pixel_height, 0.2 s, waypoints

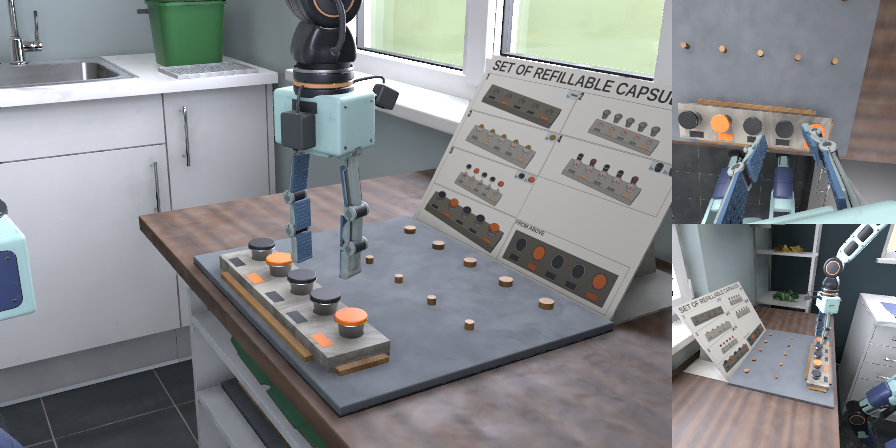R -13 319 796, 0 100 0, 76 0 -65, 60. Camera 424, 0 34 94, 100 0 0

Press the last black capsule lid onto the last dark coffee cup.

R329209153500500500500
